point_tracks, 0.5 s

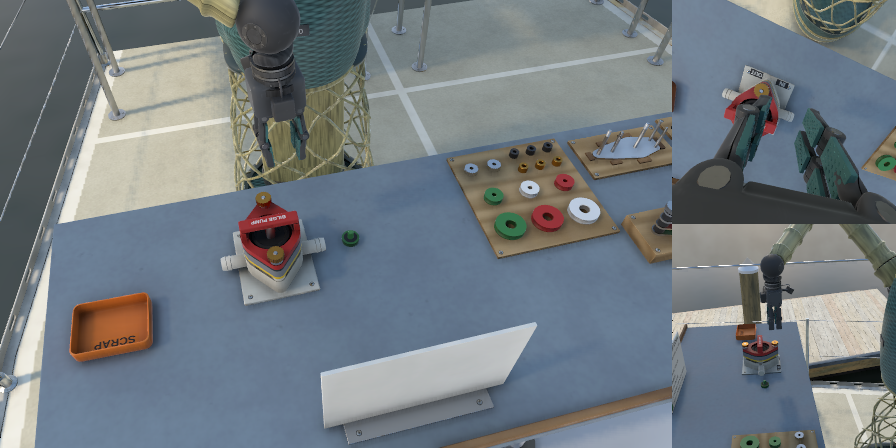R -90 -130 929, 1 63 78, 95 -26 20, 41. Base. Camera 879, 0 -62 -78
0: (274.7, 86.4, 0.835)
1: (263.8, 149.2, 0.923)
2: (298.8, 140.8, 0.935)
base: (0.000, 0.000, 0.000)

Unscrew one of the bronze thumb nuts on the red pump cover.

0: (253.2, 109.3, 0.868)
1: (245.3, 159.8, 0.968)
2: (278.0, 167.1, 0.956)
